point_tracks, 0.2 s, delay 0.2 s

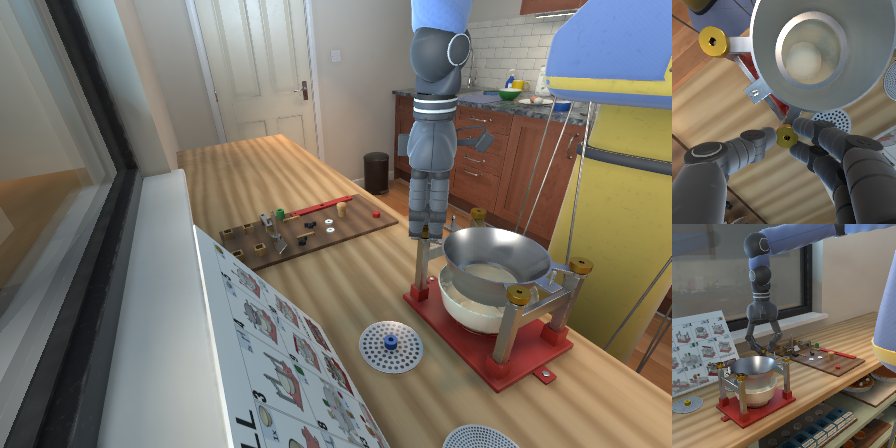R 153 0 550, 6 87 49, -24 49 -84, 15, tips 0 -19 177, 15 19 177, -15 18 178. Base. Camera 455, -6 -87 -49
0: (429.7, 155.0, 0.492)
1: (424.1, 218.1, 0.565)
2: (424.1, 228.1, 0.535)
3: (0.000, -0.019, 0.177)
4: (0.015, 0.019, 0.177)
5: (-0.015, 0.018, 0.178)
base: (0.000, 0.000, 0.000)

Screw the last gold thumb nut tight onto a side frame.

0: (431.6, 154.6, 0.489)
1: (429.0, 220.5, 0.554)
2: (422.3, 225.3, 0.541)
3: (0.000, -0.018, 0.177)
4: (0.015, 0.018, 0.177)
5: (-0.015, 0.017, 0.178)
